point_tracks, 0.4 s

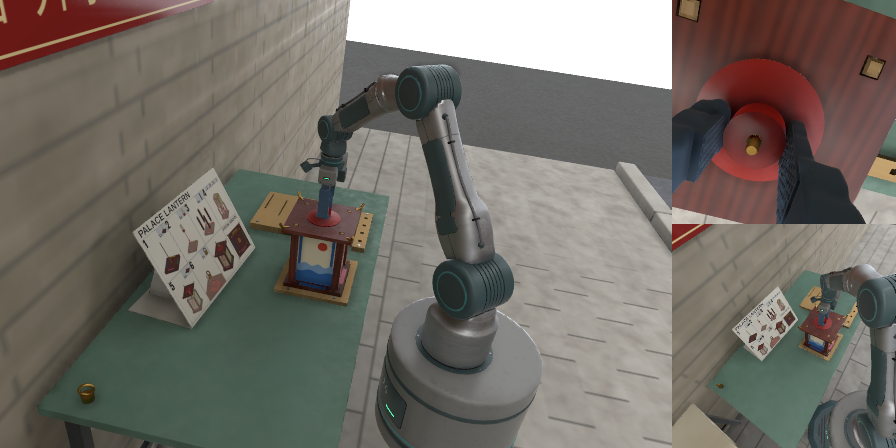R -30 -47 1518, -11 85 51, 18 -49 85, 39. Base. Camera 985, 11 -85 -51
0: (329.4, 170.1, 1.457)
1: (323.0, 211.7, 1.493)
2: (326.9, 202.4, 1.544)
base: (0.000, 0.000, 0.000)

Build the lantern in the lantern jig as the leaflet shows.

0: (329.3, 169.8, 1.460)
1: (322.8, 212.6, 1.490)
2: (327.5, 201.3, 1.552)
